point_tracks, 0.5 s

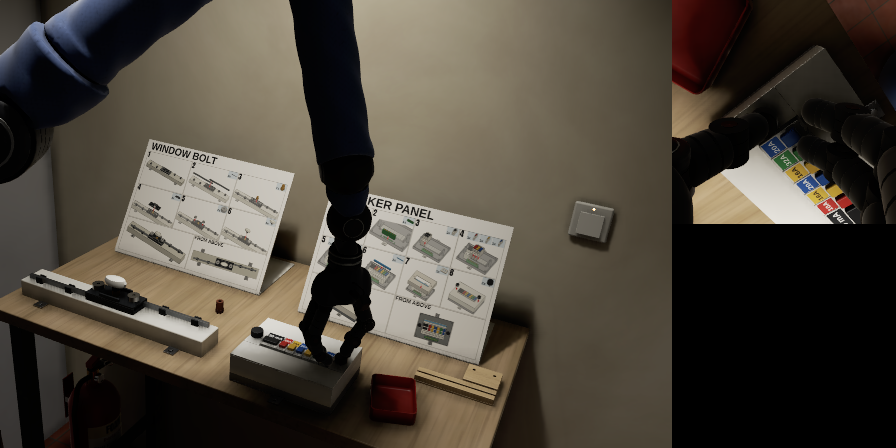R -1 231 1291, -9 91 41, -90 10 -42, 22, tips 0 -23 176, 15 22 178, -15 21 178. Base. Camera 829, 9 -91 -40
0: (340.3, 291.6, 1.242)
1: (344.5, 345.9, 1.300)
2: (323.9, 349.9, 1.282)
3: (0.000, -0.023, 0.176)
4: (0.015, 0.022, 0.178)
5: (-0.015, 0.021, 0.178)
base: (0.000, 0.000, 0.000)

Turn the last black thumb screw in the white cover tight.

0: (347.5, 295.4, 1.233)
1: (342.8, 345.5, 1.301)
2: (339.1, 358.2, 1.264)
5: (-0.015, 0.021, 0.179)
